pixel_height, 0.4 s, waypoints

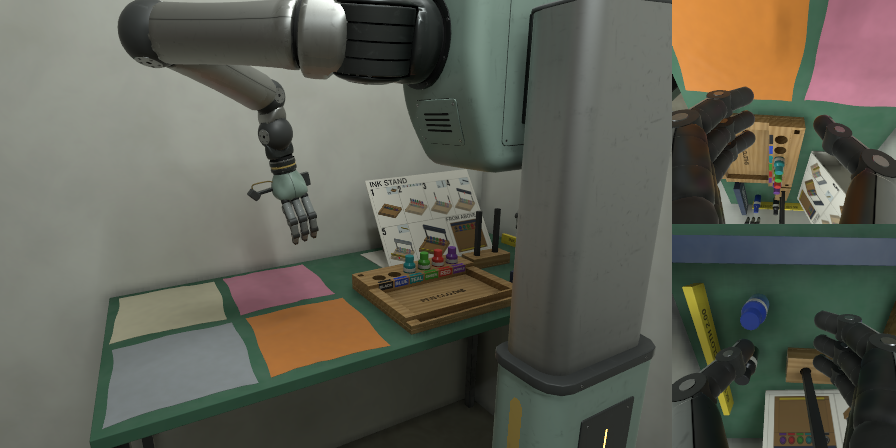R 576 358 1193, 0 100 -1, -87 0 -49, 55, tips 0 -37 145, 23 35 146, 0 35 146, -23 35 146. L -99 276 974, 16 98 7, -41 0 91, 54, tips 0 37 145, 23 -35 147, 0 -35 146, -23 -35 146. Base. Camera 490, -1 26 97, 100 3 0

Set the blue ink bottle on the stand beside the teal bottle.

R546242082500501500499t500500500i500500500m500500500r500500500 L298230213499500500499t500500500i500500500m500500500r500500500 B500500500
